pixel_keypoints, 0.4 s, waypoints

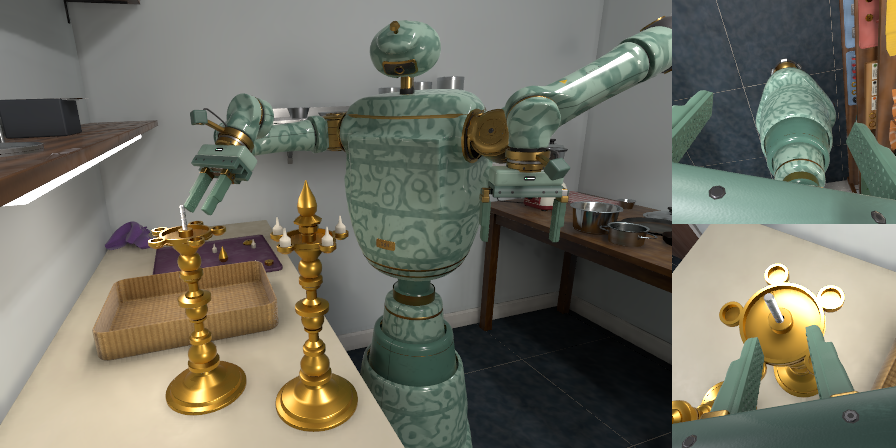R -241 -33 735, -35 86 -38, -85 -12 51, 36. L 330 18 747, 3 95 30, -99 0 12, 110. Base. Camera 523, -3 -96 -28

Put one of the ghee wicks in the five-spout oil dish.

R394396603376469613359466606 L687415502644513500718514500 B500500500
